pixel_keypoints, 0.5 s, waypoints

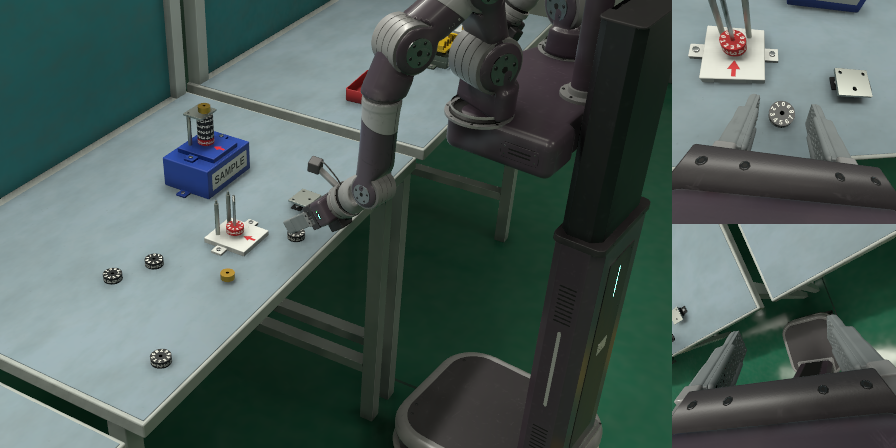R 327 -371 2142, -46 73 51, 66 -11 74, 94. L -68 -10 1865, -61 25 75, 63 -42 65, 55. Base. Camera 1925, 2 -83 -55

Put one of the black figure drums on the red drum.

R670192500 L495483514471494513447518514 B500500500
